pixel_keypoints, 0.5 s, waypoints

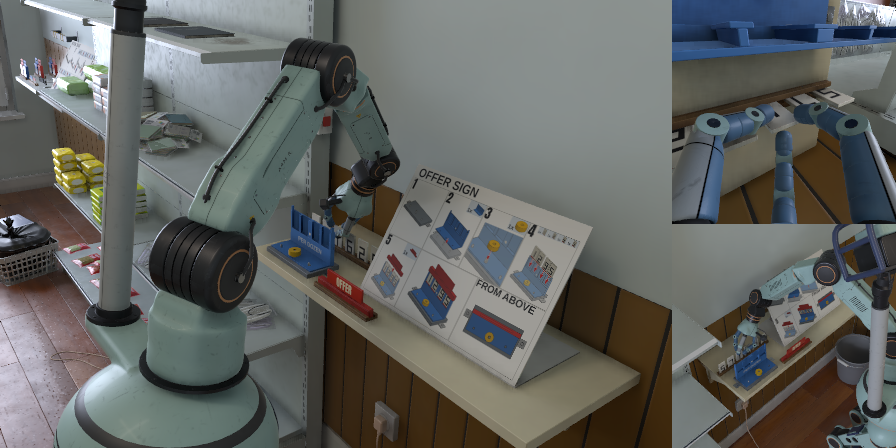R 7 7 1558, -34 60 72, -1 -77 64, 23, tips 0 -20 147, 17 10 146, -17 10 146. Base. Camera 1527, 3 -92 -38

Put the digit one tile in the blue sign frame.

R519460503501515505501498502t500505500i496498500m504498500 B500500500
